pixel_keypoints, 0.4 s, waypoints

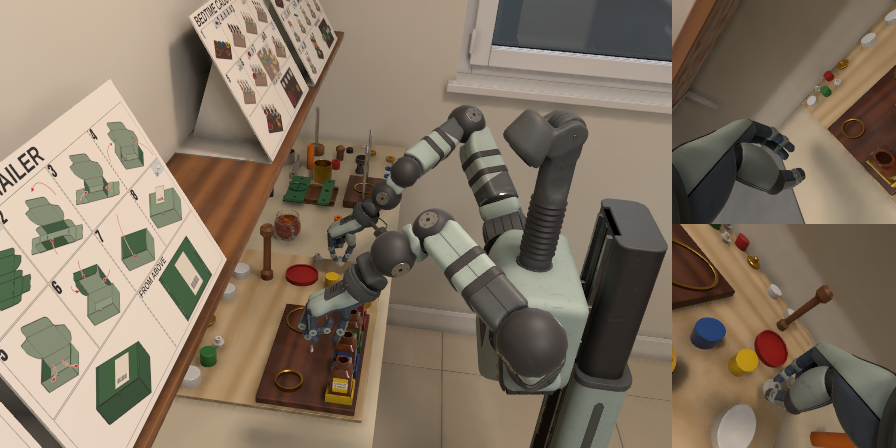R 8 80 1675, -6 86 50, -99 -11 8, 3, tips 13 27 105, 13 48 106, 5 37 55, -9 35 49. L -17 185 1160, -5 86 50, 100 7 -2, 22, tips 13 -22 104, 20 -57 105, 5 -56 106, -9 -34 55. Base. Camera 977, 6 -86 -51

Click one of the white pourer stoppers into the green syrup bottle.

R507486438508554441502553440t501511497i502490497m500500499r500501499 L492576499499665500477663500t500500500i500499500m500500500r500500499 B500500500
